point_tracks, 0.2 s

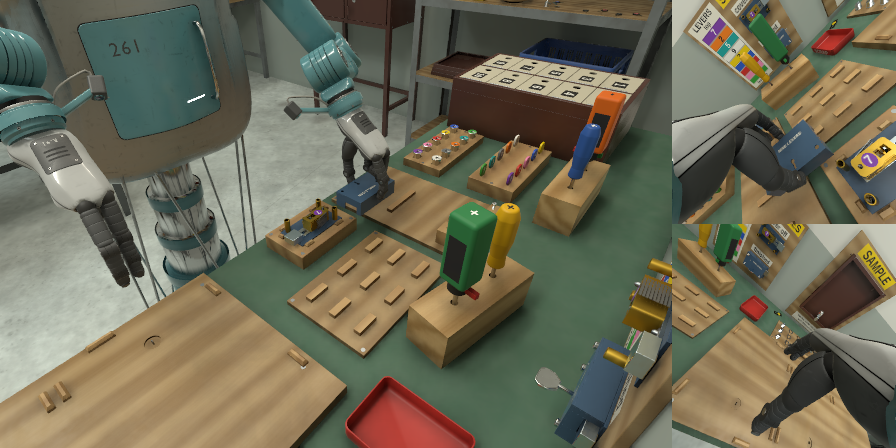R -264 25 490, 3 79 61, 67 44 -60, 96, tips 15 -12 123, 21 106 124, 4 106 125. L 56 -69 768, 4 79 62, -74 -39 54, 35, tips 15 -12 124, 16 -80 125, 7 -44 63. Base. Camera 1317, -3 -79 -61
0: (68.4, 153.7, 0.416)
1: (96.1, 222.4, 0.525)
2: (129.7, 269.1, 0.455)
3: (0.015, -0.012, 0.123)
4: (0.021, 0.106, 0.124)
5: (0.004, 0.106, 0.125)
10: (366.0, 125.6, 0.694)
11: (354.0, 181.0, 0.783)
12: (377.0, 191.1, 0.753)
13: (0.015, -0.012, 0.124)
14: (0.016, -0.080, 0.125)
15: (0.007, -0.044, 0.063)
base: (0.000, 0.000, 0.000)

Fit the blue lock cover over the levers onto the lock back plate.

0: (67.9, 154.0, 0.416)
1: (95.8, 222.7, 0.525)
2: (129.4, 269.4, 0.455)
10: (335.3, 128.5, 0.682)
11: (329.9, 185.9, 0.766)
12: (345.8, 193.3, 0.745)
13: (0.016, -0.030, 0.121)
14: (0.017, -0.062, 0.123)
15: (0.007, -0.044, 0.064)
